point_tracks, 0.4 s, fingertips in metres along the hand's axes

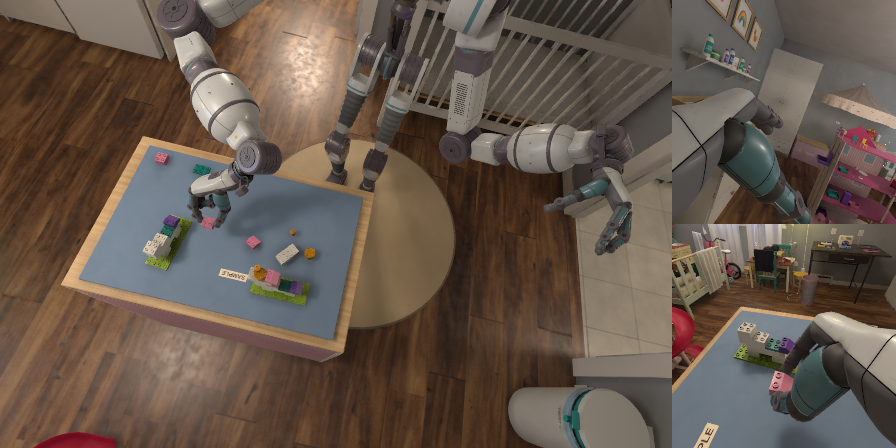R -350 -13 964, -23 76 61, -96 -30 1, 14, tips 21 34 153, 24 81 154, 9 56 78. L 568 3 829, -77 62 12, -40 -62 67, 119, tips 21 13 152, 30 -130 154, 6 -130 154. Base. Camera 1022, 11 -39 -91
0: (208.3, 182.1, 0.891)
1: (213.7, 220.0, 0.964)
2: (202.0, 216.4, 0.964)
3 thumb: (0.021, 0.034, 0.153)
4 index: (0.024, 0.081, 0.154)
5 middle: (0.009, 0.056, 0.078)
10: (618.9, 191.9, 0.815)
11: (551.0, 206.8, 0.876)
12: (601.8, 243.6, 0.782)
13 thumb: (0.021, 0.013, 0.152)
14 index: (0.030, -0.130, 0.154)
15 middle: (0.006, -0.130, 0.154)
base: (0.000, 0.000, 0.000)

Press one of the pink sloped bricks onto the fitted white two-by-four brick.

0: (164.5, 186.4, 0.847)
1: (170.4, 225.1, 0.919)
2: (163.2, 222.8, 0.920)
3 thumb: (0.022, 0.045, 0.150)
4 index: (0.024, 0.072, 0.152)
10: (618.9, 192.1, 0.815)
11: (551.0, 206.8, 0.876)
12: (601.8, 243.7, 0.783)
